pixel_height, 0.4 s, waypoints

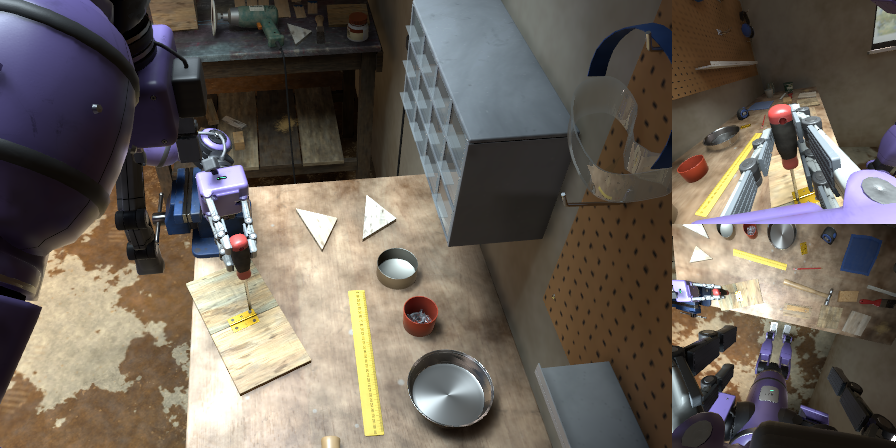R -162 417 408, 0 100 0, 11 0 -99, 128. L -170 857 746, 31 13 -94, -95 -4 -32, 31. Camera 1042, 0 73 69, 100 0 0

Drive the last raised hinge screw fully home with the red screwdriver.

R160212623500500500501 L234249186500435500470
